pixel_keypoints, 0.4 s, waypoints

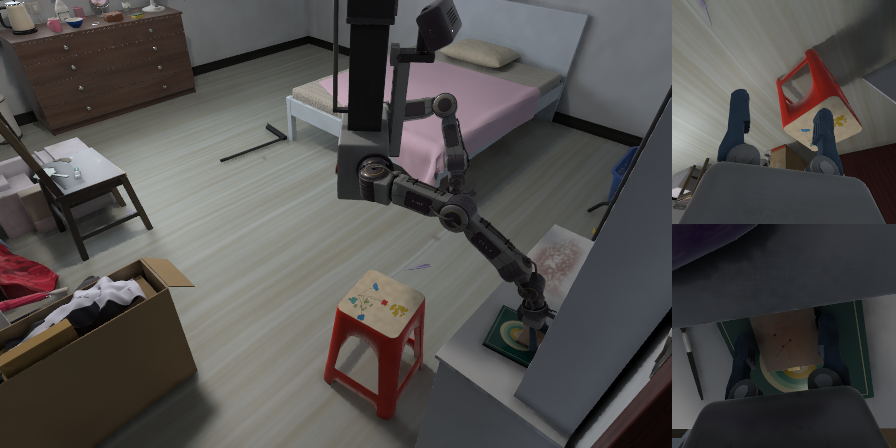R 577 323 1207, 29 87 39, -64 48 -60, 72. L 454 -35 1709, -1 77 63, -7 63 -77, 72. Base. Camera 1798, 1 -77 -63

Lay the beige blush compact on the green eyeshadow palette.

R688582480699619482687649481
